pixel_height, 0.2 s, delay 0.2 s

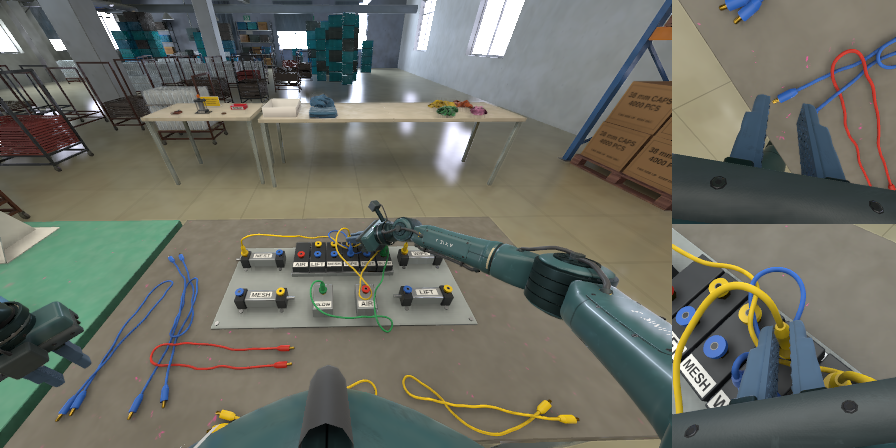R 52 499 542, -64 59 49, 60 -1 80, 11. L -457 434 142, 0 100 0, 62 0 79, 24. Base. Head -2 39. Camera 586, 0 63 78, 100 0 0

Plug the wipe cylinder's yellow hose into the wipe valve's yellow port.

R351239081499500501489 L069367152500500500500 B500500500 E500500
